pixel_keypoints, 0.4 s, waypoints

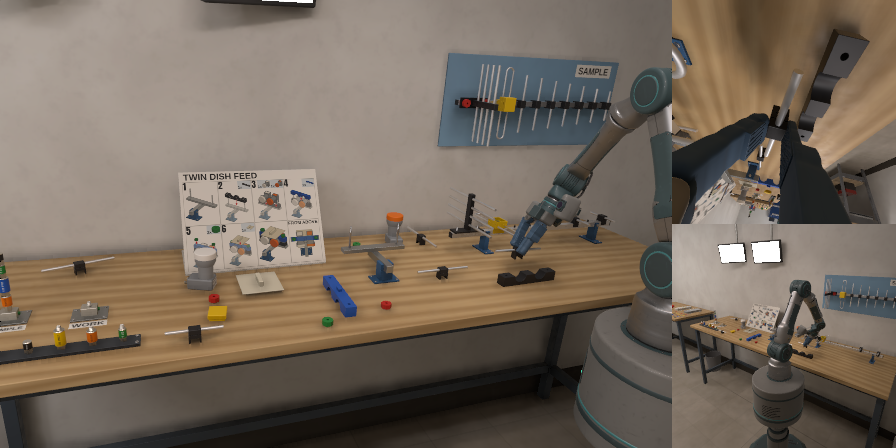R 562 78 1527, -53 83 16, 26 34 -90, 20. Base. Camera 631, 5 -94 -33

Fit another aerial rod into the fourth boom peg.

R729461508701503519704509524 B500500500
